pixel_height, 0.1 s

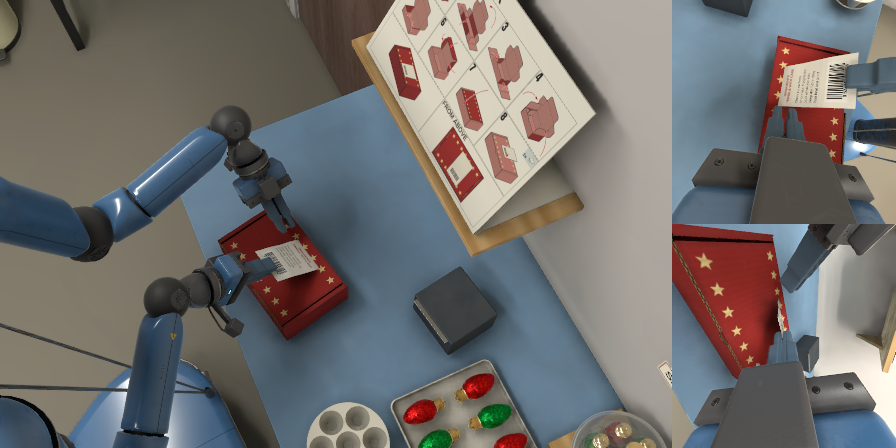R -175 1339 543, 66 57 48, 46 -82 34, 0. L -147 1363 644, 38 77 -52, -81 0 -59, 8. Base. Camera 1479, -3 90 43, 100 3 0

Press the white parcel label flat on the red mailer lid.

R264274110500500500501 L291234104500500500501 B500500500
